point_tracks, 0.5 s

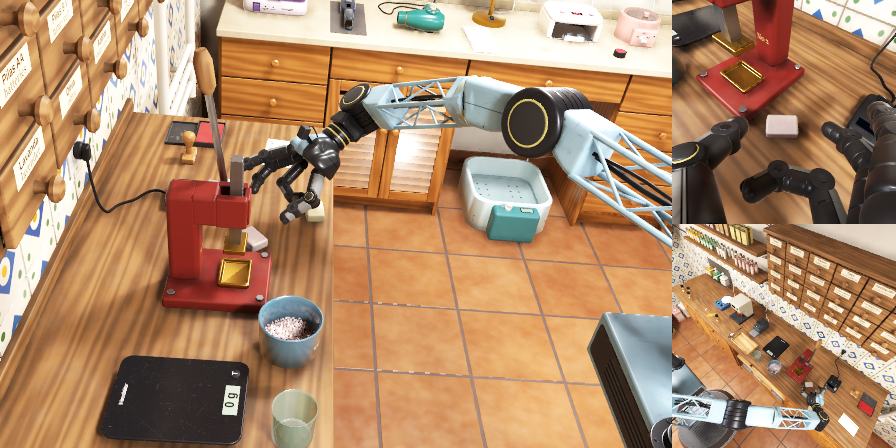R -133 -51 1508, -70 71 -10, -63 -54 55, 88, tips 0 -55 176, 30 103 172, 0 57 178, -30 -25 119. Camera 980, 10 -79 -60
0: (311.9, 159.0, 1.519)
1: (287.3, 212.6, 1.478)
2: (257.4, 185.6, 1.538)
3: (0.000, -0.055, 0.176)
4: (0.030, 0.103, 0.172)
5: (0.000, 0.057, 0.178)
6: (-0.030, -0.025, 0.119)

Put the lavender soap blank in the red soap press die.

0: (296.4, 181.3, 1.535)
1: (271.5, 235.0, 1.495)
2: (242.7, 207.2, 1.555)
3: (0.000, -0.055, 0.177)
5: (0.000, 0.056, 0.178)
